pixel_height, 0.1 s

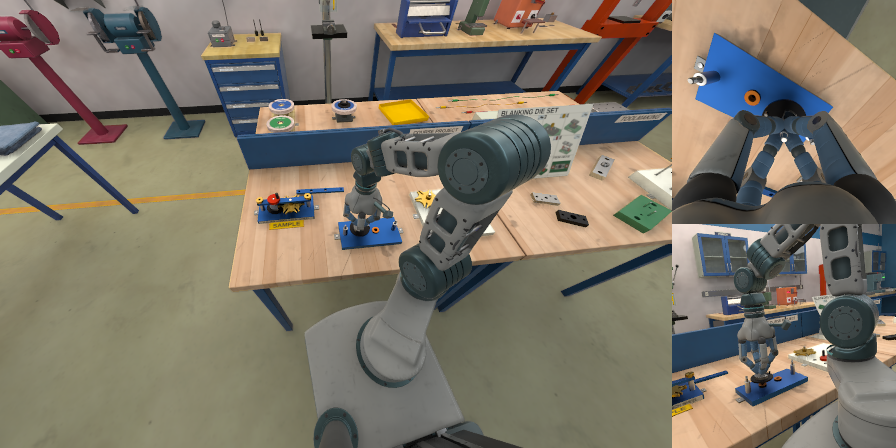R 83 604 457, 0 100 0, -99 0 13, 4, tips 0 -12 156, 12 0 157, 0 11 156, -11 0 157. Base. Camera 684, 0 80 60, 100 0 0

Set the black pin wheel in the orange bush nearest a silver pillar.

R359222074500500500496t500522486i465498474m500468476r535498474 B500500500
